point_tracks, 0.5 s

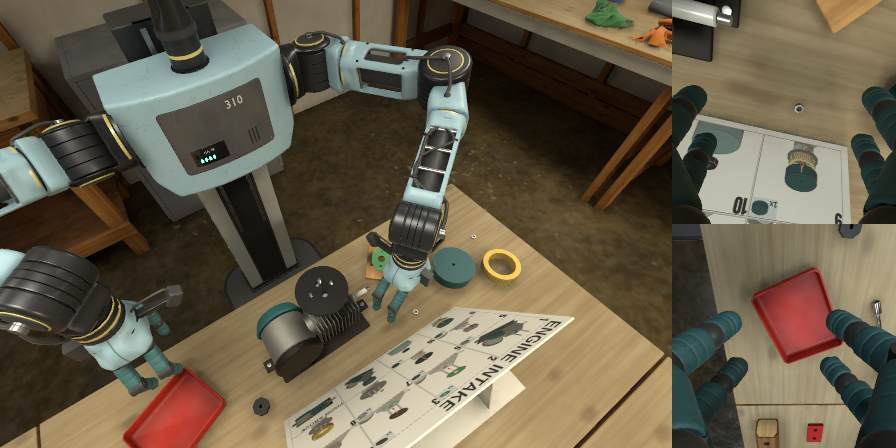R -272 199 511, 7 60 79, 54 64 -54, 54, tips 18 -35 131, 19 35 131, -19 34 131, -19 -35 131. L 135 137 683, 7 60 79, 70 -60 40, 100, tips 19 58 131, 19 -58 131, -19 -58 131, -19 58 131. Base. Camera 723, -7 -60 -79
0: (107.9, 325.0, 0.416)
1: (150.0, 333.8, 0.531)
2: (162.5, 375.0, 0.491)
3: (0.018, -0.035, 0.131)
4: (0.019, 0.035, 0.131)
5: (-0.019, 0.034, 0.131)
6: (-0.019, -0.035, 0.131)
10: (407.2, 259.8, 0.588)
11: (418.7, 270.9, 0.707)
12: (382.4, 310.9, 0.660)
13: (0.019, 0.058, 0.131)
14: (0.019, -0.058, 0.131)
15: (-0.019, -0.058, 0.131)
16: (-0.019, 0.058, 0.131)
base: (0.000, 0.000, 0.000)

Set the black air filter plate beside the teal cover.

0: (107.7, 325.2, 0.416)
1: (149.9, 333.9, 0.531)
2: (162.4, 375.3, 0.491)
5: (-0.019, 0.035, 0.131)
10: (376.3, 236.4, 0.507)
11: (381.2, 246.9, 0.637)
12: (367.3, 305.7, 0.568)
13: (0.019, 0.059, 0.131)
14: (0.019, -0.059, 0.131)
15: (-0.019, -0.059, 0.131)
16: (-0.019, 0.059, 0.131)
